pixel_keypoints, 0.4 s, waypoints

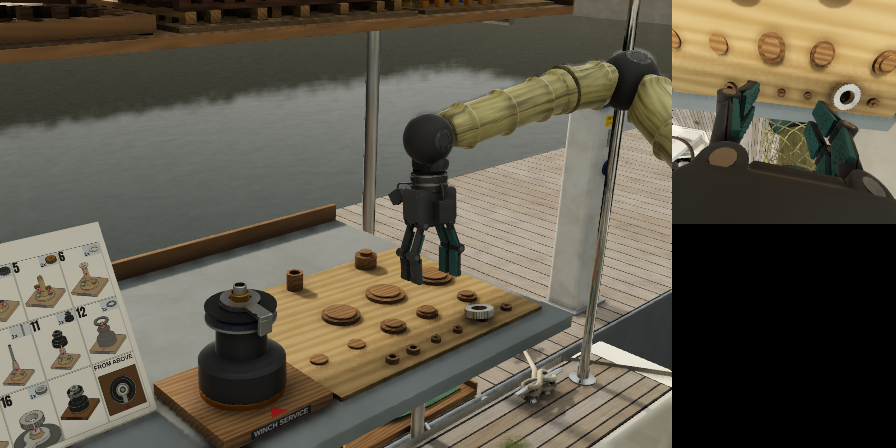R 167 80 1385, 4 98 22, 87 -15 48, 70. Camera 684, 1 -94 -34

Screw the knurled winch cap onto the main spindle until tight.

R639503569621602567660591561
